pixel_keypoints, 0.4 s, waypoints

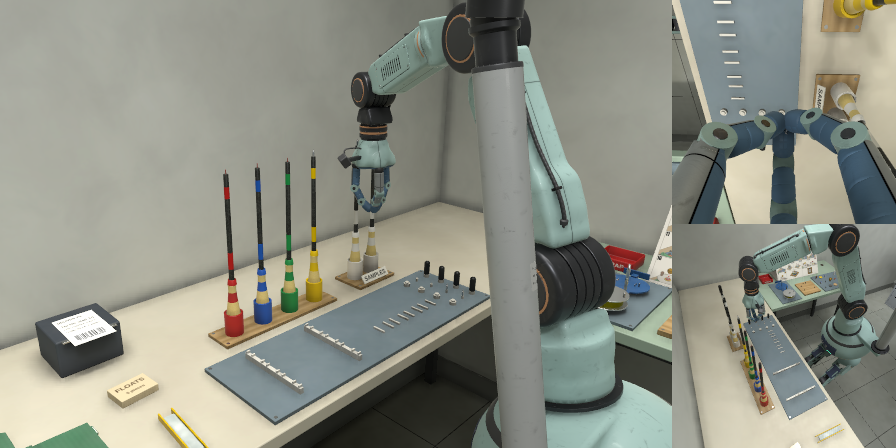R 82 -41 1247, 2 95 31, -25 -30 92, 0, tips 0 -7 146, 8 4 147, -8 4 147. Base. Camera 603, 1 -94 -33

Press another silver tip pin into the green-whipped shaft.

R502339455505426456500423455t500505498i493498496m507497496 B500500500
